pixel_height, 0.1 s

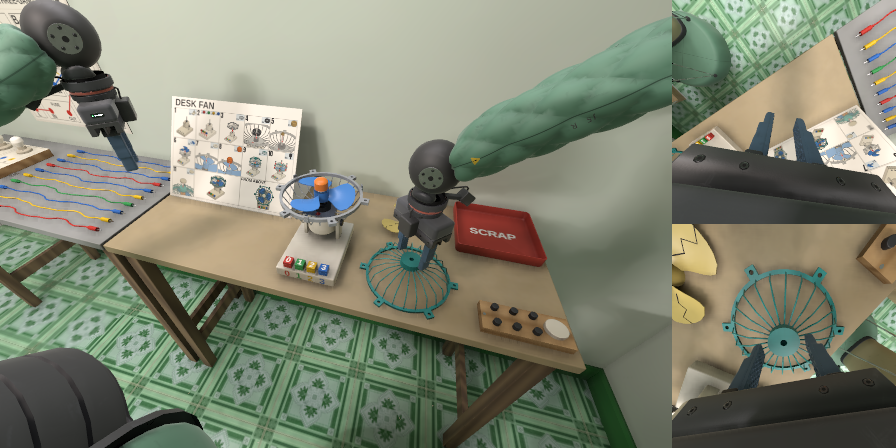R 166 431 405, 0 100 0, 48 0 -88, 57. L -415 263 503, 0 100 0, -48 0 88, 28. Camera 509, 0 65 76, 100 0 0

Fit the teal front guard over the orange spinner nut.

R411256068500500500500 L129159246500500500500
